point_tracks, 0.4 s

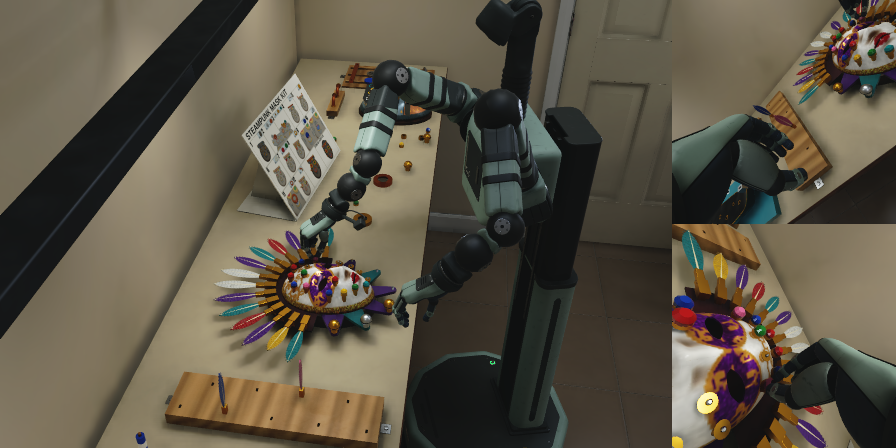R -53 75 1817, 0 81 58, -97 15 -20, 0, tips 13 31 104, 14 48 106, 5 36 62, -8 34 55. L 160 184 1453, 1 81 59, 100 4 -7, 27, tips 13 -20 104, 18 -58 105, 3 -59 105, -10 -59 102. Base. Camera 1249, -1 -81 -59
0: (312.9, 213.7, 1.746)
1: (317.6, 252.4, 1.819)
2: (309.8, 253.6, 1.815)
3: (0.013, 0.031, 0.104)
4: (0.014, 0.048, 0.106)
5: (0.005, 0.036, 0.062)
6: (-0.008, 0.034, 0.055)
10: (418.1, 268.8, 1.383)
11: (426.7, 315.7, 1.451)
12: (403.3, 314.6, 1.455)
13: (0.013, -0.020, 0.104)
14: (0.018, -0.058, 0.105)
15: (0.003, -0.059, 0.105)
16: (-0.010, -0.059, 0.102)
base: (0.000, 0.000, 0.000)

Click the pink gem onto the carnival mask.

0: (314.2, 218.7, 1.756)
1: (319.1, 256.8, 1.828)
2: (311.3, 258.1, 1.824)
3: (0.013, 0.031, 0.105)
4: (0.013, 0.047, 0.105)
10: (417.6, 269.1, 1.382)
11: (426.2, 316.0, 1.451)
12: (402.9, 314.9, 1.455)
13: (0.013, -0.019, 0.104)
14: (0.018, -0.059, 0.105)
16: (-0.010, -0.059, 0.103)
